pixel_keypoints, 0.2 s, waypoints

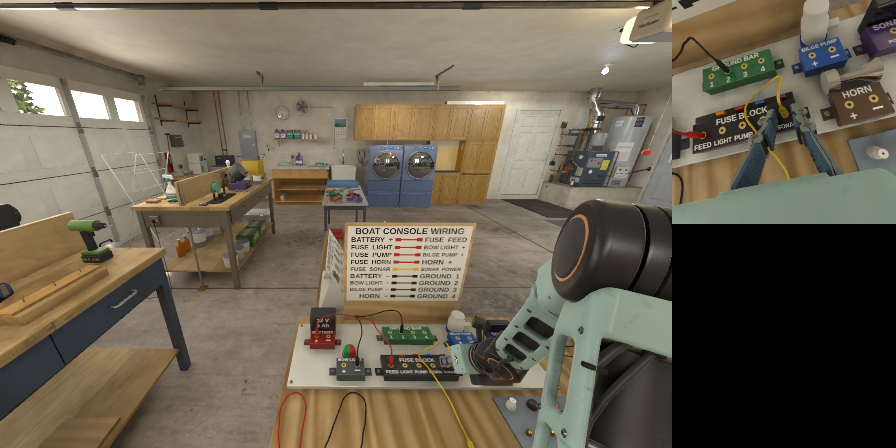R 333 399 694, 1 53 85, 100 0 -1, 26. Base. Camera 683, 0 -94 -34

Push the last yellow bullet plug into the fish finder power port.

R633699491606702492622702492 B500500500
